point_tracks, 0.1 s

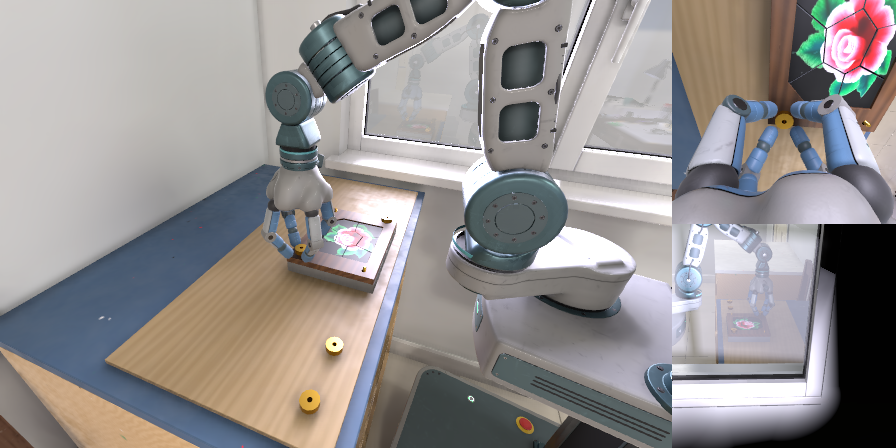R -65 41 570, -4 86 51, 50 46 -73, 32, tips 0 -25 158, 25 0 157, 0 26 157, -26 0 157. Base. Camera 393, 4 -86 -51
0: (298.6, 185.8, 0.509)
1: (294.5, 238.0, 0.589)
2: (306.0, 252.3, 0.551)
3: (0.000, -0.025, 0.158)
4: (0.025, 0.000, 0.157)
5: (0.000, 0.026, 0.157)
6: (-0.026, 0.000, 0.157)
base: (0.000, 0.000, 0.000)

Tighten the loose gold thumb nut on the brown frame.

0: (299.0, 185.6, 0.509)
1: (291.4, 239.0, 0.586)
2: (309.9, 250.4, 0.556)
6: (-0.025, 0.000, 0.157)
